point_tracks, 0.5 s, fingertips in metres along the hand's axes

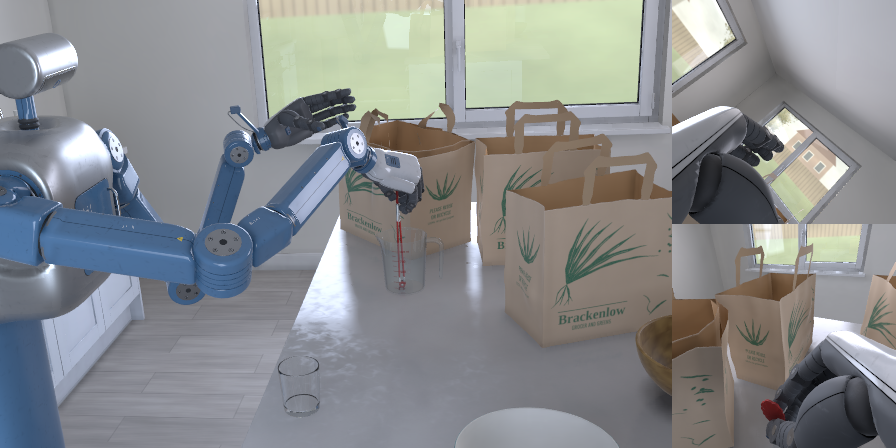R 157 -74 2058, 7 55 83, 99 -13 0, 1, tips 22 53 176, 30 76 177, 7 75 176, -17 72 173, -39 75 155. L -9 -295 2110, 84 -1 -55, -43 59 -68, 136, tips 21 15 175, 30 -148 177, 6 -149 178, -18 -150 173, -40 -147 146. Camera 844, -6 -94 -32
0: (396.4, 164.7, 1.958)
1: (392.8, 194.1, 2.058)
2: (401.0, 193.1, 2.058)
3 thumb: (0.022, 0.053, 0.176)
4 index: (0.030, 0.076, 0.177)
5 middle: (0.007, 0.075, 0.176)
6 ring: (-0.017, 0.072, 0.173)
7 little: (-0.039, 0.075, 0.155)
10: (294.1, 113.4, 2.176)
11: (318.0, 124.9, 2.057)
12: (344.4, 94.8, 2.163)
13 thumb: (0.021, 0.015, 0.175)
14 index: (0.030, -0.148, 0.177)
15 middle: (0.006, -0.149, 0.178)
16 ring: (-0.018, -0.150, 0.173)
17 little: (-0.040, -0.147, 0.146)

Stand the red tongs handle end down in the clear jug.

0: (396.3, 164.6, 1.958)
1: (392.0, 194.1, 2.058)
2: (401.7, 192.8, 2.058)
3 thumb: (0.023, 0.051, 0.175)
4 index: (0.030, 0.078, 0.177)
5 middle: (0.007, 0.076, 0.176)
6 ring: (-0.017, 0.074, 0.173)
7 little: (-0.039, 0.077, 0.155)
10: (294.1, 113.5, 2.176)
11: (318.0, 124.9, 2.057)
12: (344.4, 94.8, 2.163)
